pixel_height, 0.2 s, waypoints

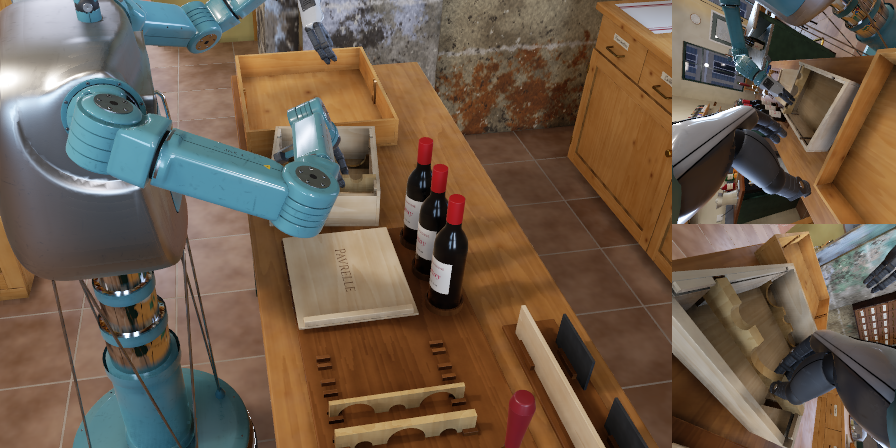R 11 834 1241, 39 92 -6, -3 8 100, 8, tips 15 35 124, 20 58 125, 4 58 125. L -16 679 1556, 47 88 0, 0 0 100, 74, tips 15 -3 125, 21 -91 125, 4 -92 125. Base. Camera 924, 0 61 79, 100 0 0

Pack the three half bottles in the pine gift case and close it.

R339186070495500499492t502514495i500489496m500495498 L328049245500500500501t500500500i500500500m500500500
